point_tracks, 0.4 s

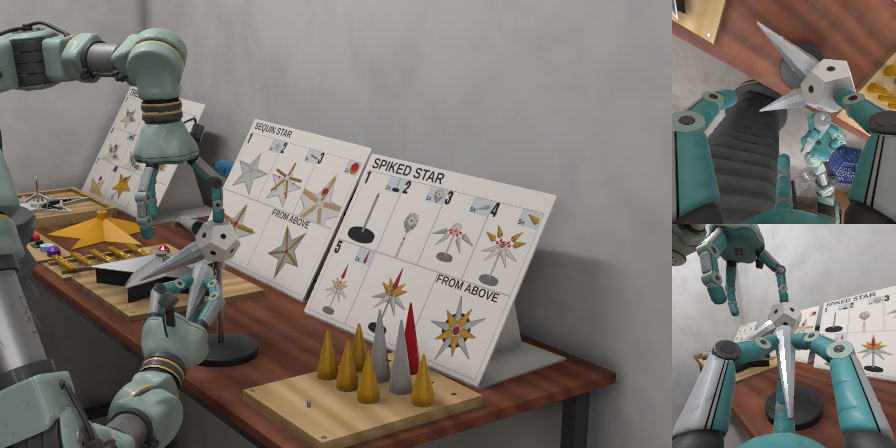R -201 93 1557, 18 -65 74, 84 49 23, 17, tips 0 -15 145, 15 9 145, -14 9 146. L -247 -8 1626, 6 97 25, 99 -8 7, 116, tips 0 68 146, 56 -33 146, -56 -32 147. Base. Camera 595, 0 -97 -25
0: (171.3, 348.4, 1.468)
1: (184.4, 281.2, 1.553)
2: (206.7, 293.5, 1.561)
3: (0.000, -0.015, 0.145)
4: (0.015, 0.009, 0.145)
5: (-0.014, 0.009, 0.146)
10: (163.8, 139.2, 1.596)
11: (216.5, 214.3, 1.631)
12: (125.9, 221.1, 1.621)
13: (0.000, 0.068, 0.146)
14: (0.056, -0.033, 0.146)
15: (-0.056, -0.032, 0.147)
base: (0.000, 0.000, 0.000)

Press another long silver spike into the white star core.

0: (174.2, 345.0, 1.477)
1: (186.6, 278.1, 1.561)
2: (209.0, 290.4, 1.570)
3: (0.000, 0.009, 0.130)
4: (-0.017, -0.009, 0.120)
5: (0.019, -0.009, 0.119)
10: (167.8, 147.1, 1.599)
11: (210.5, 224.8, 1.635)
12: (130.1, 226.2, 1.624)
13: (0.000, 0.061, 0.148)
15: (-0.057, -0.032, 0.146)
